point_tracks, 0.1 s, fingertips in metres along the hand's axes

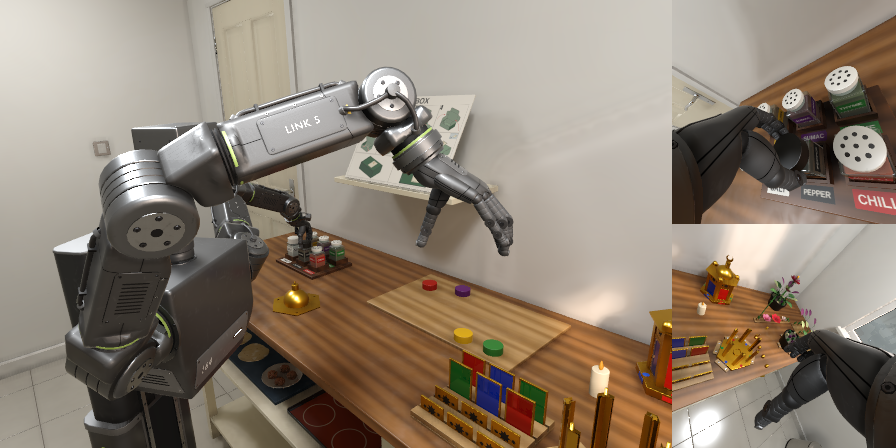R 160 23 565, 5 96 28, 96 3 -28, 81, tips 13 -10 103, 18 89 104, 3 90 105, -11 90 102, -24 88 86. L -117 72 1661, 4 96 28, -36 28 -89, 53, tips 13 -6 104, 19 -72 105, 6 -72 105, -8 -34 51, -19 -34 46. Base. Camera 1491, -5 -96 -29
0: (462.8, 146.8, 0.530)
1: (420.2, 239.1, 0.579)
2: (501.6, 242.5, 0.550)
3 thumb: (0.013, -0.010, 0.103)
4 index: (0.018, 0.089, 0.104)
5 middle: (0.003, 0.090, 0.105)
6 ring: (-0.011, 0.090, 0.102)
7 little: (-0.024, 0.088, 0.086)
10: (302.0, 211.4, 1.627)
11: (299.8, 245.2, 1.628)
12: (307.9, 239.1, 1.693)
13 thumb: (0.013, -0.006, 0.104)
14 index: (0.019, -0.072, 0.105)
15 middle: (0.006, -0.072, 0.105)
16 ring: (-0.008, -0.034, 0.051)
17 little: (-0.019, -0.034, 0.046)
base: (0.000, 0.000, 0.000)

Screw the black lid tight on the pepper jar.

0: (463.8, 147.0, 0.531)
1: (421.0, 239.3, 0.579)
2: (502.4, 242.8, 0.551)
10: (301.9, 211.7, 1.627)
11: (305.3, 245.4, 1.626)
12: (303.0, 239.3, 1.696)
13 thumb: (0.013, -0.006, 0.105)
14 index: (0.020, -0.072, 0.105)
15 middle: (0.006, -0.073, 0.105)
16 ring: (-0.008, -0.033, 0.054)
17 little: (-0.019, -0.034, 0.047)
